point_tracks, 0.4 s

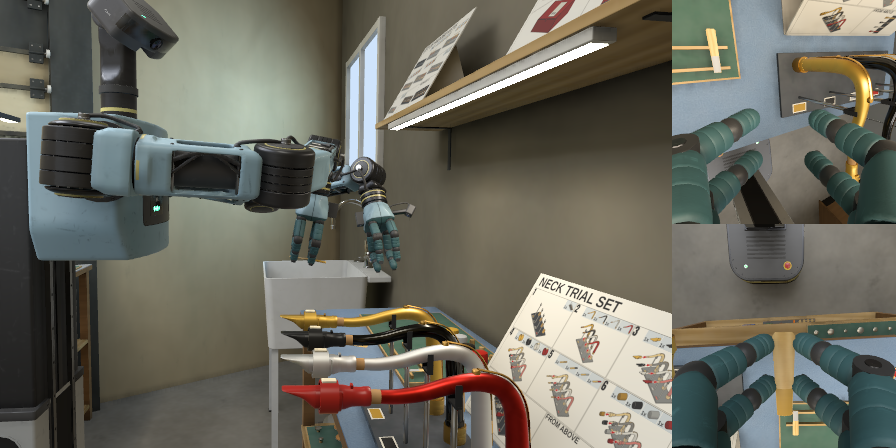R -70 68 1066, -20 98 5, -11 -7 99, 12, tips 18 -14 130, 19 14 131, -19 14 130, -19 -13 130. L 111 81 1107, 16 90 -41, 4 -42 -91, 35, tips 18 25 131, 19 -25 131, -19 -25 131, -19 25 131. Base. Camera 427, 1 -100 -7
0: (312.9, 199.2, 1.060)
1: (302.1, 256.3, 1.050)
2: (301.5, 254.3, 1.082)
3: (0.018, -0.014, 0.130)
4: (0.019, 0.014, 0.131)
5: (-0.019, 0.014, 0.130)
6: (-0.019, -0.013, 0.130)
10: (375.2, 211.0, 1.156)
11: (387.4, 255.5, 1.082)
12: (384.2, 264.2, 1.132)
13: (0.018, 0.025, 0.131)
14: (0.019, -0.025, 0.131)
15: (-0.019, -0.025, 0.131)
16: (-0.019, 0.025, 0.131)
base: (0.000, 0.000, 0.000)

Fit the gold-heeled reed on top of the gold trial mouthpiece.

0: (313.1, 199.3, 1.060)
1: (302.3, 256.0, 1.055)
2: (301.8, 254.7, 1.075)
3: (0.018, -0.011, 0.129)
4: (0.019, 0.008, 0.129)
5: (-0.019, 0.009, 0.128)
6: (-0.019, -0.008, 0.128)
10: (375.5, 211.1, 1.155)
11: (387.7, 255.6, 1.082)
12: (384.4, 264.3, 1.131)
base: (-0.045, -0.098, 0.003)
